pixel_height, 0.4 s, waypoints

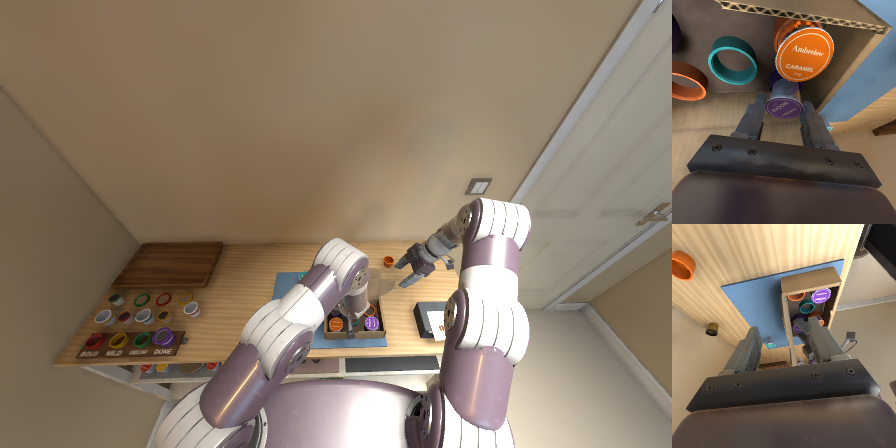R 228 683 460, -46 89 -1, 2 0 -100, 66. L 8 829 420, -22 88 43, -97 -23 -2, 49. Base. Camera 902, 0 69 72, 100 0 0

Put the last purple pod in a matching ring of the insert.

R401274219 L337306068500500500499
